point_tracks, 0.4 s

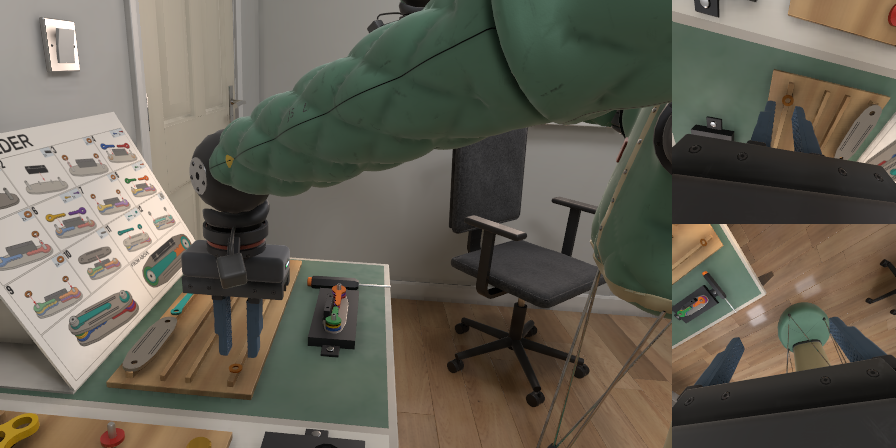R 140 -217 893, -4 95 32, 34 -29 89, 110. L -114 142 573, -4 95 32, -100 -6 7, 23. Base. Camera 1190, 4 -95 -32
0: (416.8, 35.5, 0.854)
1: (403.2, 107.9, 0.835)
2: (417.4, 102.7, 0.951)
10: (235.7, 248.4, 0.534)
11: (221.0, 341.2, 0.575)
12: (256.4, 344.0, 0.572)
base: (0.000, 0.000, 0.000)

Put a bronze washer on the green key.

0: (416.7, 35.5, 0.854)
1: (403.1, 108.0, 0.835)
2: (417.3, 102.7, 0.951)
10: (232.0, 254.0, 0.531)
11: (217.5, 346.9, 0.572)
12: (253.1, 349.8, 0.569)
